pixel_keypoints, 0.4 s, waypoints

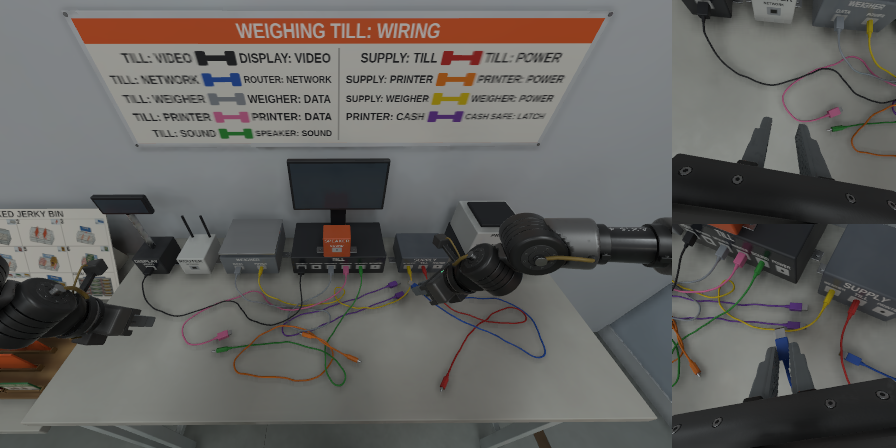R 212 161 648, -32 38 87, 78 -42 47, 14. L -423 207 560, 7 39 92, 99 12 -12, 30. Base. Head 0 42. Camera 680, 0 -74 -67

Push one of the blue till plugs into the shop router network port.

R612579491577596500584588492 L252636500 B500500500 E497500
